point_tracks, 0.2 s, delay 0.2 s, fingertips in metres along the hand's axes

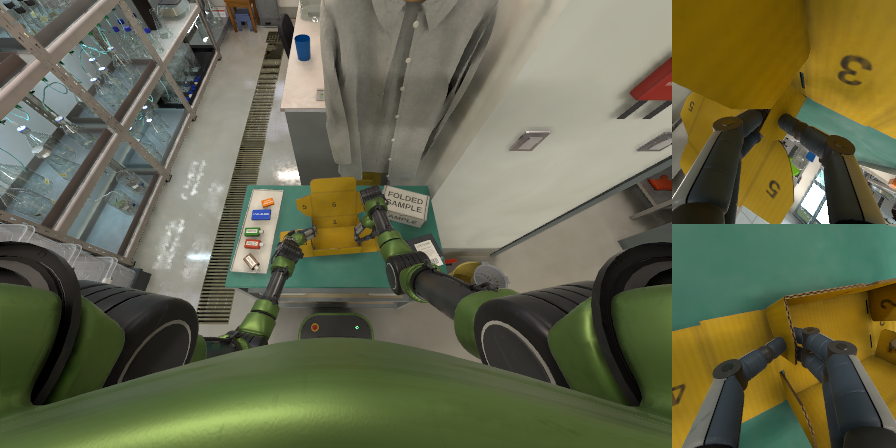R 109 69 997, -39 69 61, -92 -24 -32, 0, tips 0 -5 143, 12 8 145, -12 9 148. L -113 24 1013, 52 -38 77, -82 3 57, 0, tips 0 2 141, 12 -10 148, -12 -15 148. Base. Head 0 63. Camera 967, 0 -45 -89
0: (372.8, 219.7, 0.923)
1: (361.4, 238.9, 1.000)
2: (357.4, 237.9, 0.993)
3 thumb: (0.000, -0.005, 0.143)
4 index: (0.012, 0.008, 0.145)
5 middle: (-0.012, 0.009, 0.148)
10: (292.5, 239.9, 0.920)
11: (308.4, 228.4, 1.018)
12: (311.8, 228.4, 1.007)
13 thumb: (0.000, 0.002, 0.141)
14 index: (0.012, -0.010, 0.148)
15 middle: (-0.012, -0.015, 0.148)
base: (0.000, 0.000, 0.000)
head: (0.001, 1.101)

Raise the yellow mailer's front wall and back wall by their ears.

0: (372.6, 220.8, 0.927)
1: (361.1, 239.4, 1.006)
2: (357.2, 238.5, 0.999)
3 thumb: (0.000, 0.014, 0.134)
4 index: (0.012, -0.011, 0.138)
5 middle: (-0.012, -0.020, 0.128)
10: (293.1, 242.0, 0.925)
11: (309.2, 232.6, 1.027)
12: (312.5, 232.4, 1.016)
13 thumb: (0.000, -0.017, 0.130)
14 index: (0.012, 0.014, 0.135)
15 middle: (-0.012, 0.014, 0.135)
head: (0.002, 1.101)
